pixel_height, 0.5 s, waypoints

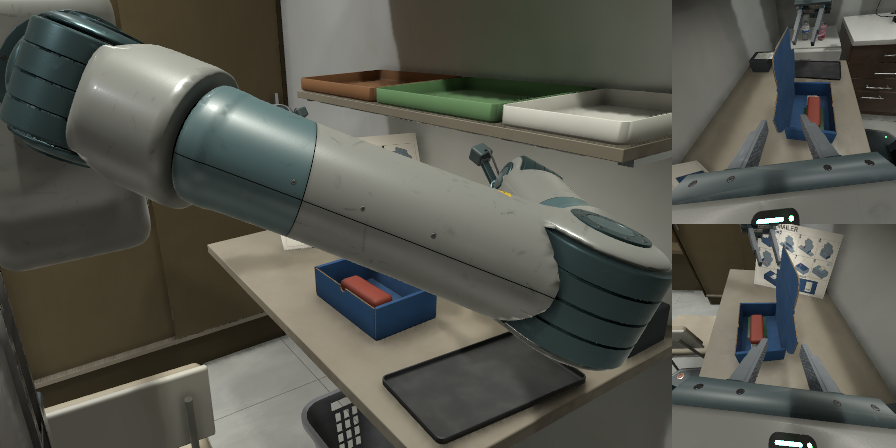R 187 378 888, -23 60 76, 96 0 29, 60. L -2 378 1210, 60 57 -56, -69 0 -73, 60. Base. Camera 581, -2 35 94, 100 5 0

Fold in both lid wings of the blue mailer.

R439245167503501502500 L363209169500500501500 B500500500
